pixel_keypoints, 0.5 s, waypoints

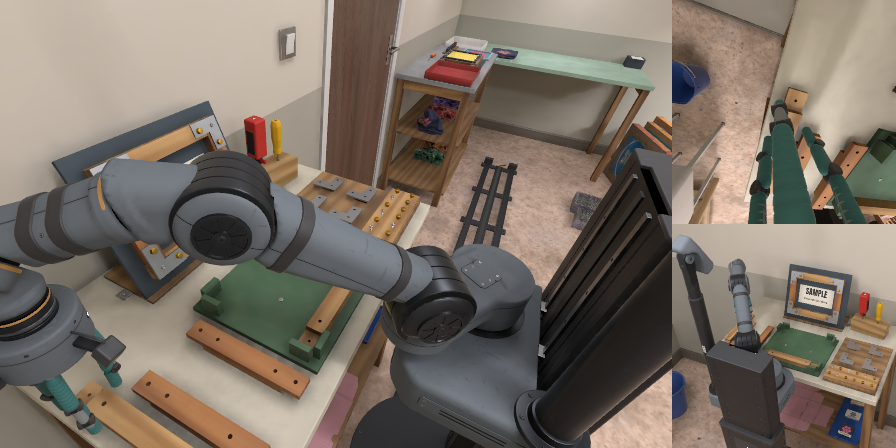R -358 258 516, -6 78 62, -54 -55 64, 61. Base. Camera 582, 7 -78 -62

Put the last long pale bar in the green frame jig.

R234713529270814526263743523 B500500500
